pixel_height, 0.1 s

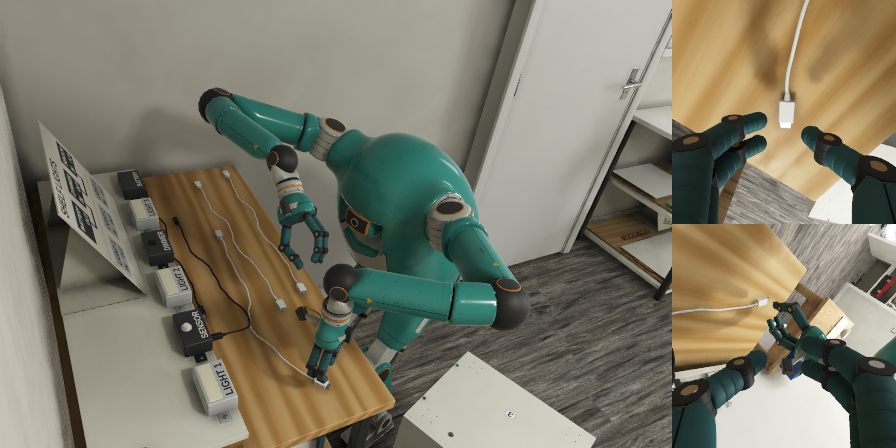R 37 774 956, 34 61 -72, 77 -61 -16, 29, tips 0 -24 145, 12 22 147, -12 22 147. L 96 922 787, -2 100 -1, 48 2 88, 30, tips 0 24 146, 12 -23 147, -12 -23 147. Base. Camera 985, 7 57 82, 99 -13 0

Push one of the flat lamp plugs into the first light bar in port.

R307258211500500500501t500500500i500500500m500500500 L323368054500500500501t500500500i500500500m500500499 B500500500
